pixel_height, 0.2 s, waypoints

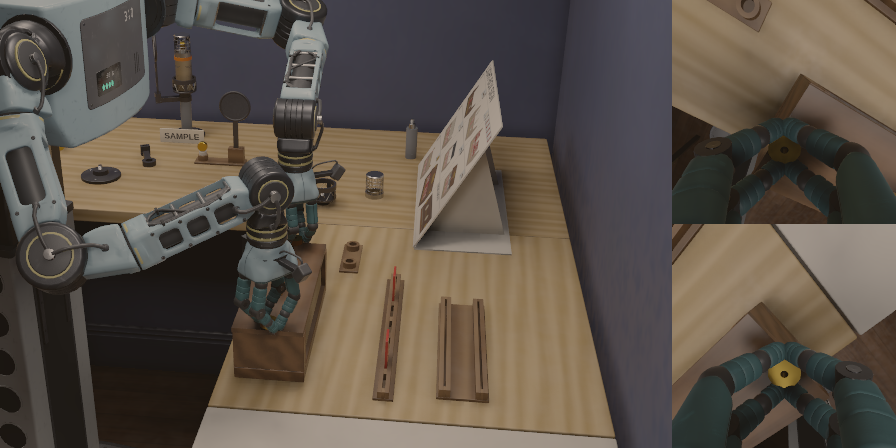R -91 785 1272, 0 100 1, -74 0 -68, 0, tips 19 -5 130, 19 6 131, -19 6 131, -19 -5 130. L -61 785 1546, -1 100 0, 39 0 -92, 0, tips 19 5 130, 19 -6 131, -19 -5 130, -19 6 130. Base. Camera 895, 1 44 90, 100 -1 0

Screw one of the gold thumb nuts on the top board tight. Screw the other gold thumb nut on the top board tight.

R268317112499503500501t500494500i500504499m500504500r500495500 L295235111500503500501t499506501i500496500m500494500r500504500 B500500500
